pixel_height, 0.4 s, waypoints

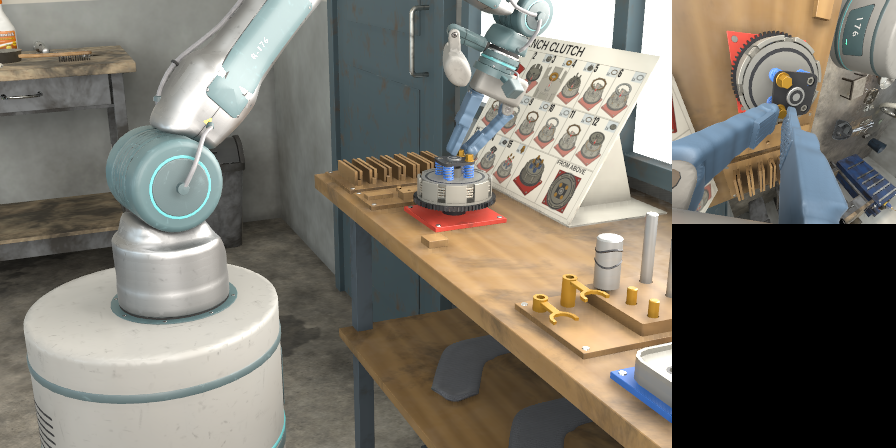R 197 334 1404, -42 91 -3, -91 -42 -8, 8. Base. Camera 437, -1 31 95, 100 3 0

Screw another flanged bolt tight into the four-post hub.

R455152096500504500510 B500500500
